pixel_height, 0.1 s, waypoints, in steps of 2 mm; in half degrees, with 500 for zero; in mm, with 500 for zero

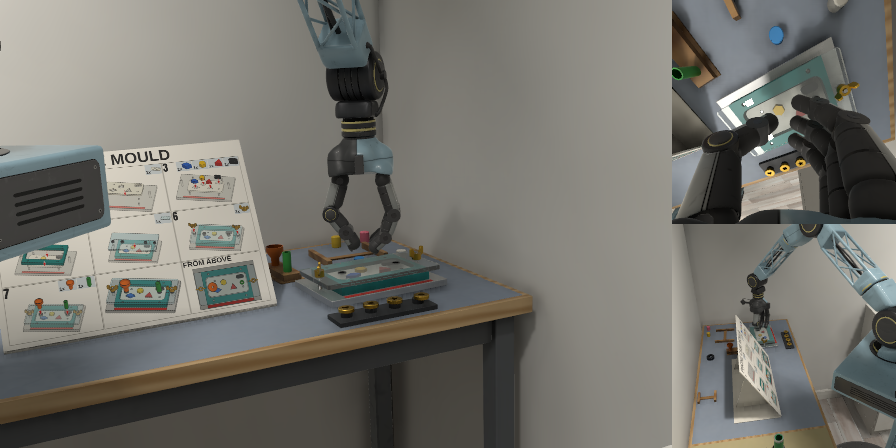R 35 309 1327, 1 100 0, 100 -1 -6, 15, tips 0 -20 176, 30 18 178, 0 18 178, -30 18 178. Camera 1198, -1 21 98, 100 5 0

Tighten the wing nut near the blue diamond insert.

R355238443500452500501t500500500i500500500m500500500r500500500
